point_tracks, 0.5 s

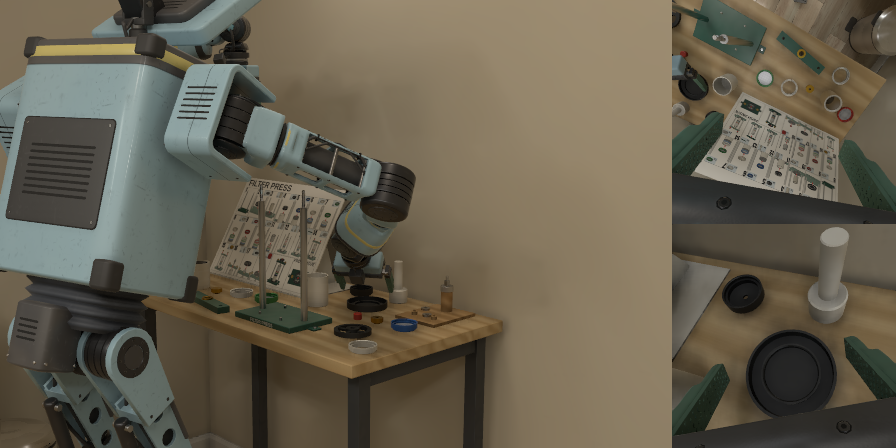R 75 150 2224, 20 58 79, 96 5 -27, 110. L -244 -264 2222, 0 99 16, -84 -9 53, 110. Base. Camera 570, 0 -99 -16
0: (356.8, 257.5, 2.129)
1: (340.0, 282.6, 2.242)
2: (391.6, 286.1, 2.206)
10: (234.1, 64.7, 2.203)
11: (214.5, 114.0, 2.257)
12: (256.3, 115.3, 2.188)
base: (0.000, 0.000, 0.000)

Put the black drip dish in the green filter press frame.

0: (357.2, 270.1, 2.134)
1: (340.1, 294.5, 2.247)
2: (391.7, 298.1, 2.212)
10: (234.2, 64.8, 2.203)
11: (214.4, 114.1, 2.257)
12: (256.3, 115.5, 2.188)
